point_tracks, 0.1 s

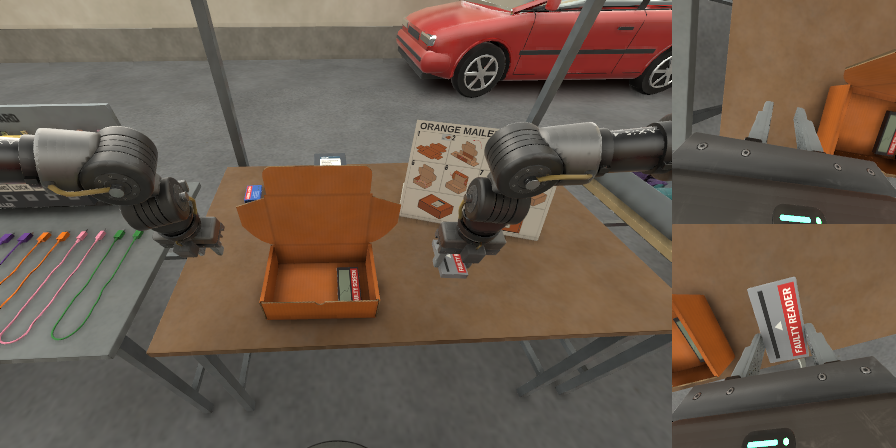R 258 84 606, 1 58 81, 100 3 -4, 55. L -284 58 616, -1 43 90, 100 -1 2, 30. Base. Camera 619, 0 -71 -70
0: (472.5, 230.5, 0.509)
1: (433.9, 260.1, 0.608)
2: (468.3, 261.2, 0.605)
10: (183.1, 226.5, 0.508)
11: (220.5, 248.6, 0.617)
12: (198.0, 248.8, 0.616)
base: (0.000, 0.000, 0.000)

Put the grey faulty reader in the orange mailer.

0: (438.5, 230.6, 0.506)
1: (405.8, 260.4, 0.604)
2: (437.9, 261.2, 0.603)
10: (183.0, 226.5, 0.508)
11: (220.4, 248.7, 0.617)
12: (197.9, 248.9, 0.616)
